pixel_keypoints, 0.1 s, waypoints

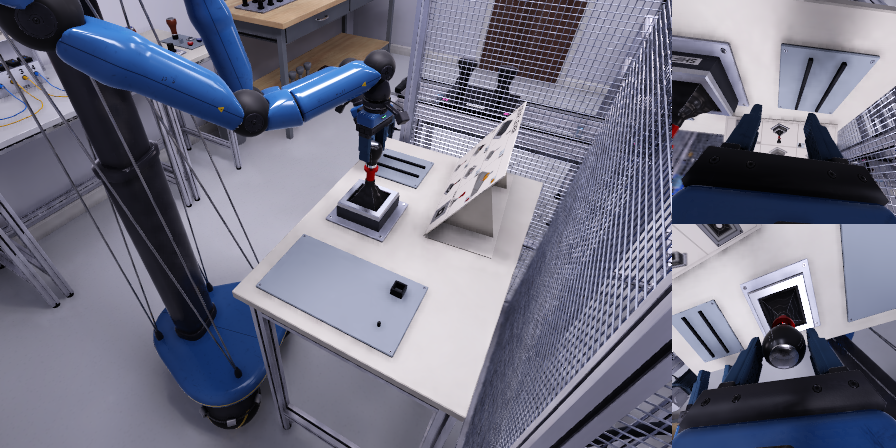R 97 -196 1046, -1 73 68, -62 53 -58, 62. L 136 -279 1263, 42 83 37, 58 -56 60, 60. Base. Camera 786, 0 -73 -68

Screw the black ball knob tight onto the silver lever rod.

R538329500541384494528398507 L526319500547363500534379499 B500500500
